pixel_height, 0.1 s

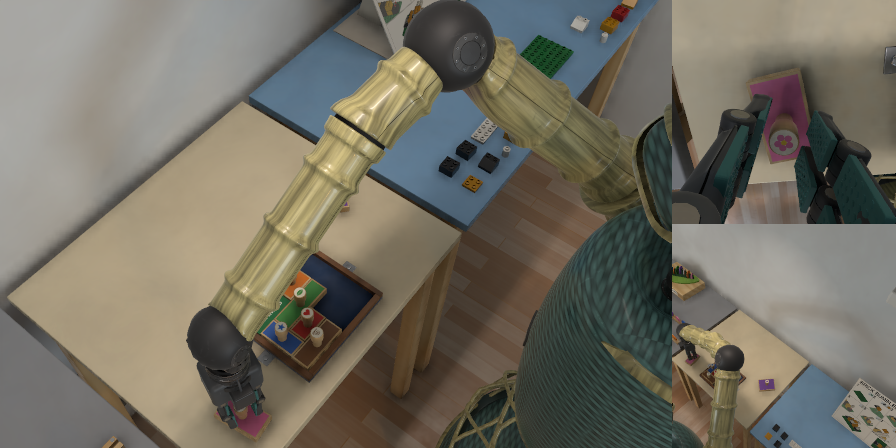R -148 1107 437, 0 100 -1, 87 0 50, 31. Camera 1170, 0 81 58, 100 0 0

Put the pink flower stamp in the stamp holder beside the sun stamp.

R239405054500500500499
